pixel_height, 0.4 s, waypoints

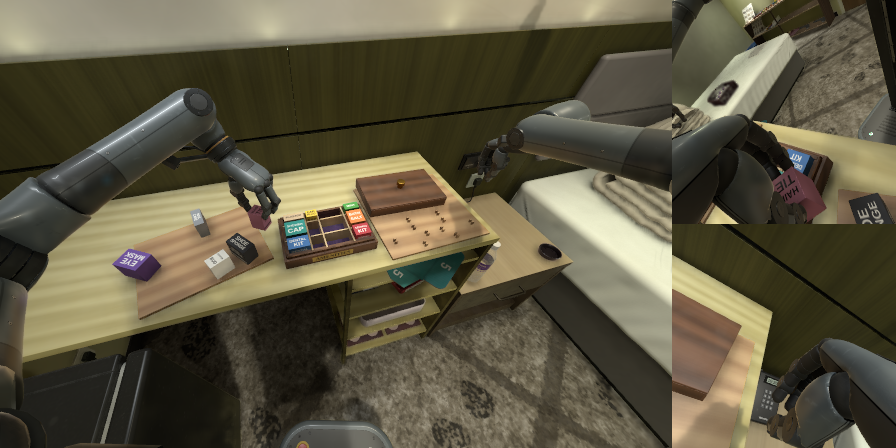R 431 417 591, -1 100 -1, 2 1 100, 13, tips 17 32 124, 25 62 125, 6 62 124, -13 40 66. L -186 404 428, 0 100 0, -94 0 34, 34, tips 17 -19 124, 26 -69 124, 6 -69 125, -13 -42 57. Base. Camera 558, 0 73 69, 100 0 0

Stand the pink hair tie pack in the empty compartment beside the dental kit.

R485173141500500500499t500500500i500500500m500500500r500500500 L282209154500557500485t501491499i500503499m500504499r500501500 B500500500
